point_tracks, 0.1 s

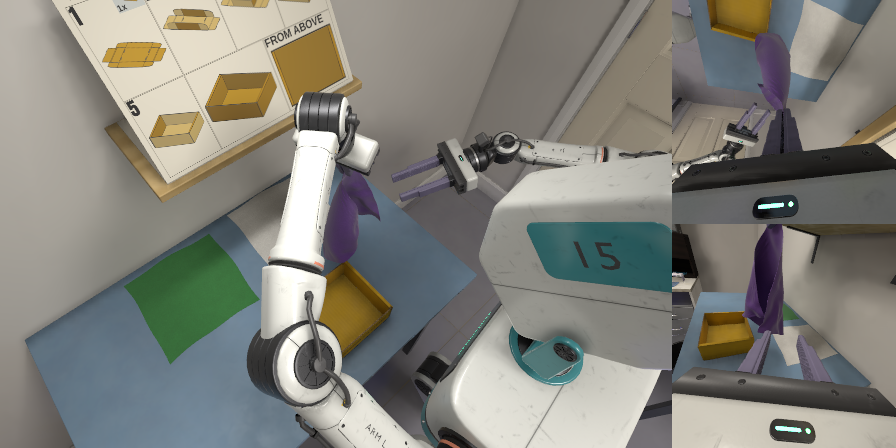R 157 -91 978, -93 35 9, -25 -82 51, 48. L 21 -109 780, 14 12 98, -90 -39 18, 2. Base. Camera 969, 2 -54 -84
0: (447.3, 167.9, 0.967)
1: (404.6, 196.8, 0.961)
2: (395.1, 174.9, 0.996)
10: (337.2, 148.2, 0.662)
11: (340.8, 164.7, 0.782)
12: (351.0, 168.8, 0.778)
base: (0.000, 0.000, 0.000)

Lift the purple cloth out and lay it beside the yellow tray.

0: (441.6, 172.7, 0.960)
1: (397.0, 199.9, 0.956)
2: (389.1, 177.5, 0.991)
10: (328.5, 148.9, 0.659)
11: (332.0, 165.3, 0.779)
12: (341.6, 168.7, 0.776)
